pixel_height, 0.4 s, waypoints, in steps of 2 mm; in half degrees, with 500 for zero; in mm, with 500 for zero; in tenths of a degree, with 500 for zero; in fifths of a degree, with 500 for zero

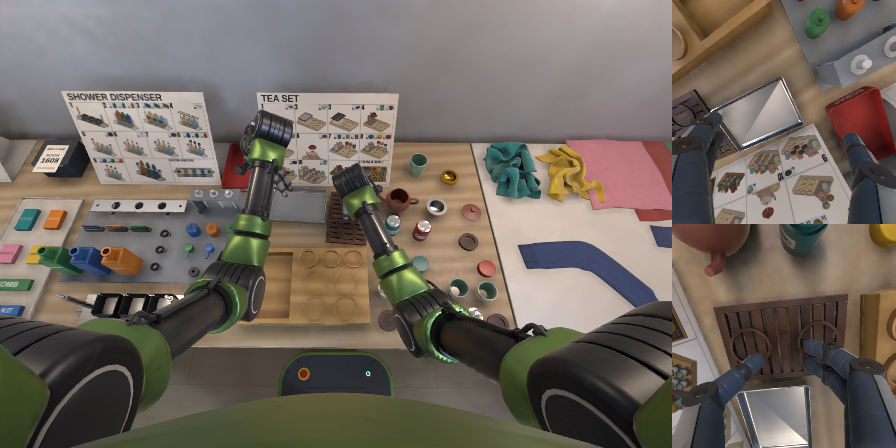R 45 824 495, 0 100 -1, -9 -1 -100, 43, tips 0 -31 146, 12 30 147, -12 30 147. L -199 727 535, 0 100 0, -82 0 57, 126, tips 0 75 145, 12 -74 147, -12 -74 147. Base. Head 0 62. Camera 1694, 0 88 47, 100 0 0

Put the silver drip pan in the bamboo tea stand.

R348206434500500501472t500519496i500484497m500484497 L266177484 B500500500 E500500
